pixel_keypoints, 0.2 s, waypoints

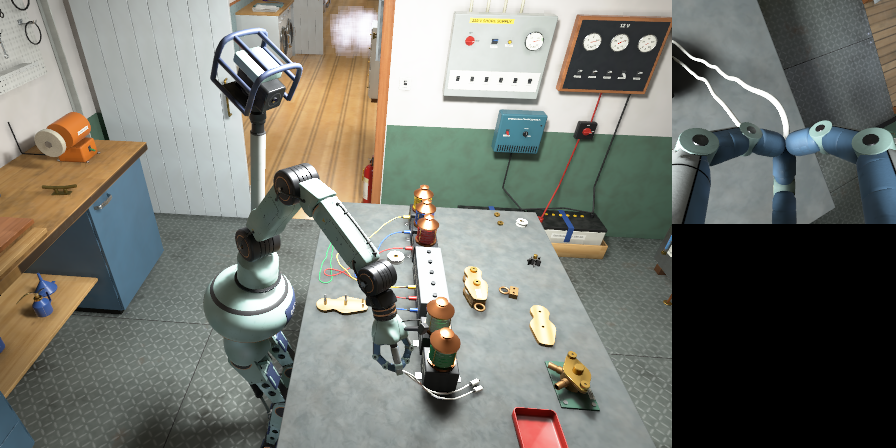R 157 370 1139, 23 96 18, -81 29 -51, 2, tips 0 -8 134, 9 6 134, -8 5 134. Base. Camera 1196, 1 -82 -57

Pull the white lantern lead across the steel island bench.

R547629471561694467557698469t500507495i490494493m509494493 B500500500
